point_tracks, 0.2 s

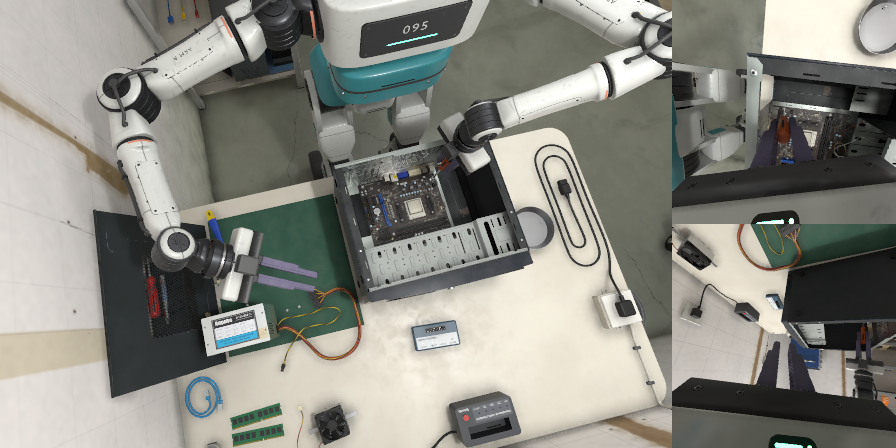R -55 113 777, 84 27 47, 19 -96 22, 16. L 283 -155 1009, -1 16 99, 49 86 -14, 20. Base. Camera 1802, -1 -22 -97
0: (250.4, 266.7, 0.720)
1: (305.3, 288.7, 0.773)
2: (309.0, 271.0, 0.781)
10: (459.3, 146.3, 0.890)
11: (448.5, 169.4, 1.006)
12: (440.3, 156.4, 1.012)
base: (0.000, 0.000, 0.000)

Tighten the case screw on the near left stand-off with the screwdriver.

0: (250.4, 266.8, 0.720)
1: (305.4, 288.8, 0.773)
2: (309.0, 271.1, 0.781)
10: (459.6, 146.0, 0.889)
11: (446.7, 165.9, 1.006)
12: (442.4, 159.5, 1.009)
